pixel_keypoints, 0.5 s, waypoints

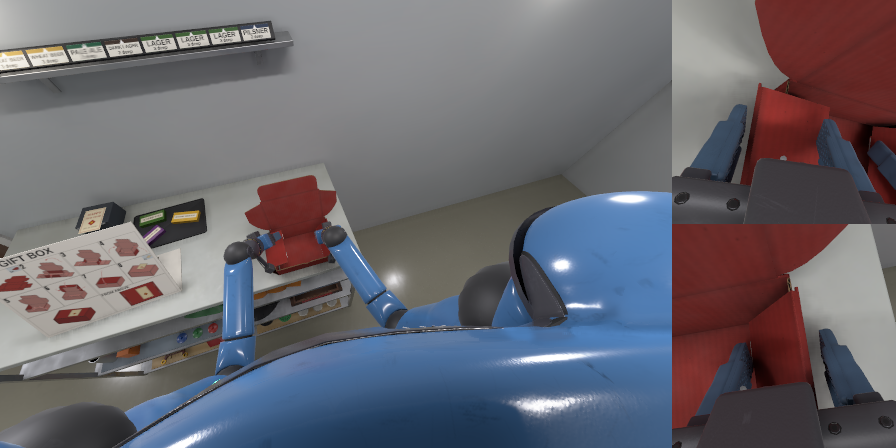R -44 34 926, -19 -5 98, 95 -25 17, 63. L -255 61 860, 10 -12 99, 89 -43 -14, 67. Base. Head -17 58. Camera 846, 0 -53 -85

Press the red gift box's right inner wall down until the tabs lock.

R494517508482516510498510506 L419532502443515502424529501 B500500500
